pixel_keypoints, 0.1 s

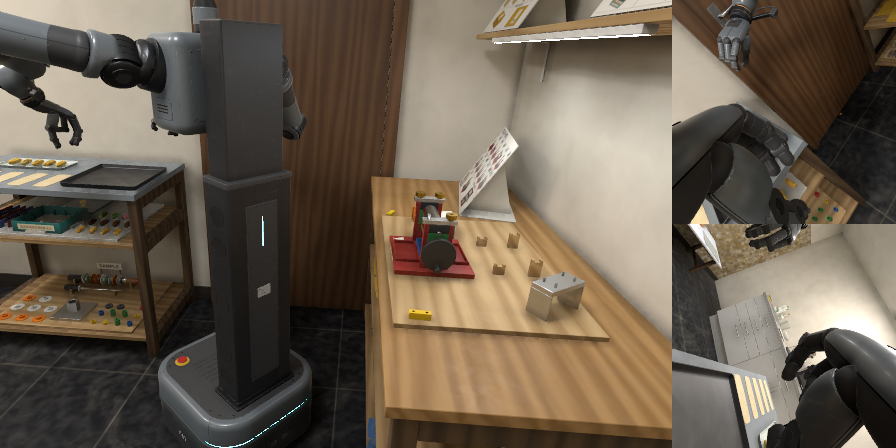R -677 -359 1706, -69 60 41, -62 -20 -76, 28, tips 17 16 108, 27 77 109, 6 44 75, -13 40 66. L -828 -251 1348, -4 93 37, -45 32 -83, 35, tips 17 -21 123, 26 -72 124, 6 -72 124, -13 -40 67. Base. Camera 1283, 4 -93 -37

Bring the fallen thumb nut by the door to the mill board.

R357337525347366530338361538t500501500i500499501m500500500r500500500 L224317500221379497241375503t500500500i500501500m500500500r500500500 B500500500
